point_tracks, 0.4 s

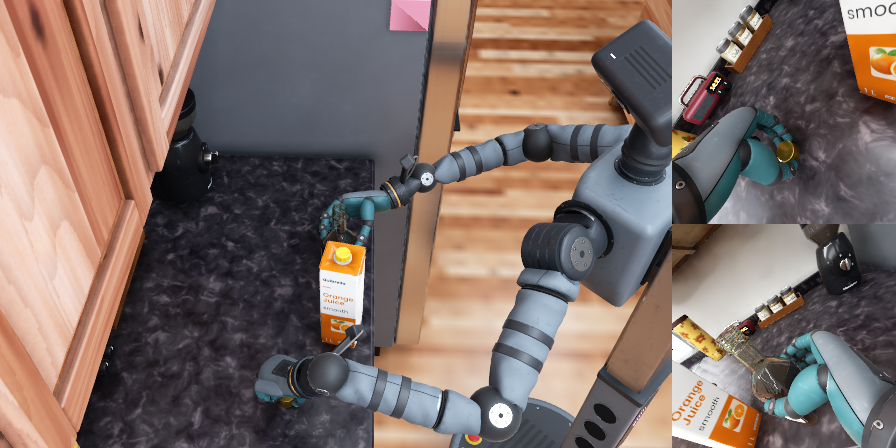R 4 30 1368, -41 85 -33, -90 -32 29, 55, tips 15 5 125, 20 75 126, 4 75 125, -13 75 121, -28 71 109. L -87 305 1218, 0 68 73, 81 43 -40, 26, tips 15 -26 124, 23 -67 126, 6 -67 125, -10 -40 63, -21 -39 57. Camera 1116, 0 -68 -73
0: (360.8, 188.0, 1.408)
1: (354.1, 244.0, 1.357)
2: (320.2, 231.7, 1.379)
3: (0.015, 0.005, 0.125)
4: (0.020, 0.075, 0.126)
5: (0.004, 0.075, 0.125)
6: (-0.013, 0.075, 0.121)
7: (-0.028, 0.071, 0.109)
10: (282.5, 357.2, 1.131)
11: (296.1, 400.5, 1.209)
12: (276.1, 386.7, 1.227)
13: (0.015, -0.026, 0.124)
14: (0.023, -0.067, 0.126)
15: (0.006, -0.067, 0.125)
16: (-0.010, -0.040, 0.063)
17: (-0.021, -0.039, 0.057)

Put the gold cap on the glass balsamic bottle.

0: (360.8, 188.0, 1.407)
1: (350.7, 242.8, 1.359)
2: (323.5, 232.9, 1.376)
3: (0.016, 0.045, 0.118)
4: (0.020, 0.053, 0.120)
5: (0.004, 0.064, 0.122)
6: (-0.012, 0.071, 0.120)
10: (282.2, 341.9, 1.100)
11: (292.5, 384.9, 1.181)
12: (279.4, 375.8, 1.193)
13: (0.016, -0.037, 0.122)
14: (0.023, -0.060, 0.123)
15: (0.006, -0.061, 0.124)
16: (-0.010, -0.040, 0.059)
17: (-0.021, -0.040, 0.053)
